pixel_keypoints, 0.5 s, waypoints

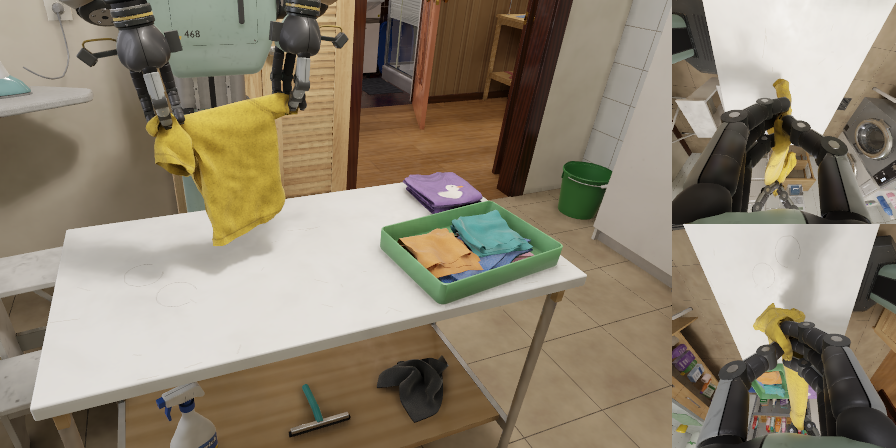R -286 -176 807, 13 86 49, -35 -42 84, 1, tips 0 -6 143, 23 6 145, 0 13 147, -23 4 144. L -81 -226 887, -15 91 39, 42 41 -81, 0, tips 0 5 143, 23 -2 144, 0 -13 148, -23 -4 145. Base. Camera 1374, 3 -86 -51

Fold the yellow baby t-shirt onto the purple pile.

R299201444324322438325321434t500507497i500499499m500490497r500500500 L467185443461298433458296436t500491496i500500500m500512496r500502499 B500500500
